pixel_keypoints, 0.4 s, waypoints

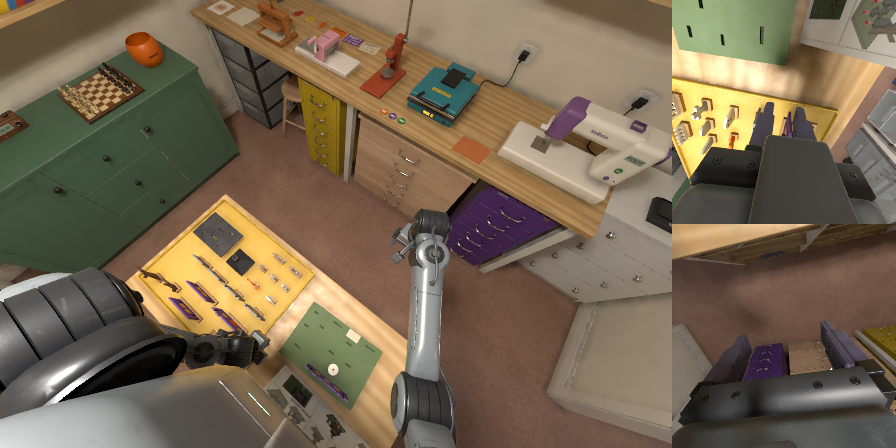R 223 87 776, 0 41 91, -78 -57 25, 94. L -242 398 799, 0 41 91, -60 73 -33, 28. Base. Head 39 66. Camera 1055, 0 -41 -91

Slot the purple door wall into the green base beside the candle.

R581520500 L371644571382655562393638560 B500500500
